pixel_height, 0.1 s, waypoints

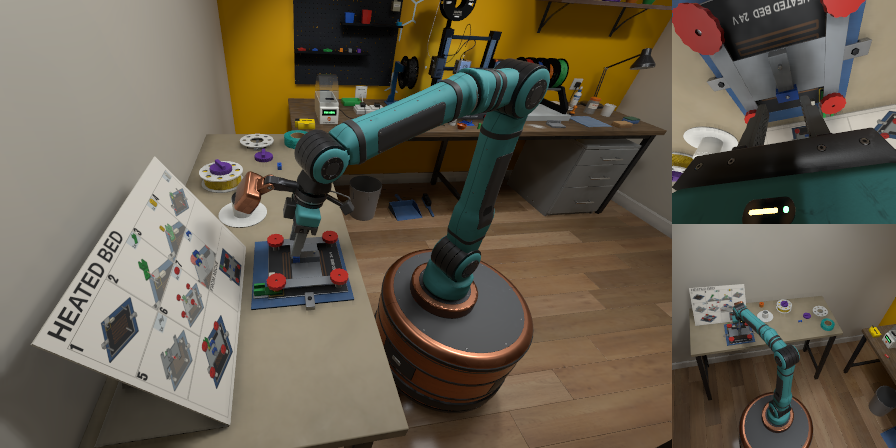R -66 483 550, -24 97 -4, 16 0 -99, 45. Camera 563, 4 61 79, 100 -6 0

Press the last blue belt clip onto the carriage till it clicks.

R293228096499501499499
